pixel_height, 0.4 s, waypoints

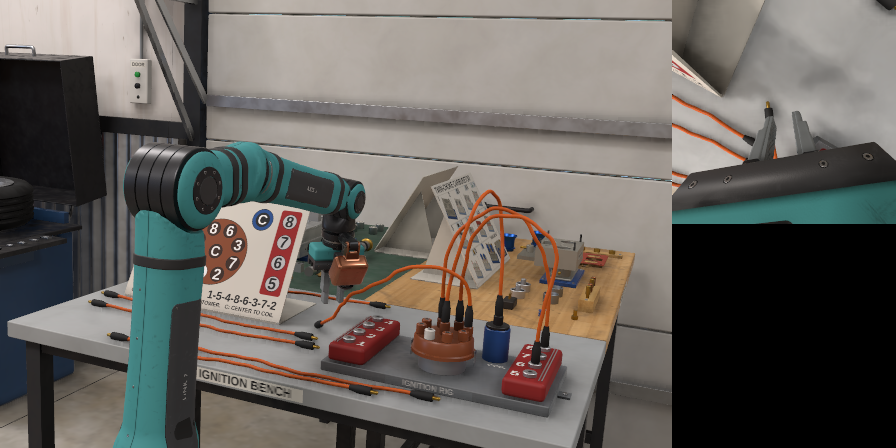R 15 467 1633, -4 99 11, 94 -1 34, 24. Base. Camera 539, 1 18 98, 100 -5 0

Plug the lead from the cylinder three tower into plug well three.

R318318026502509501500 B500500500
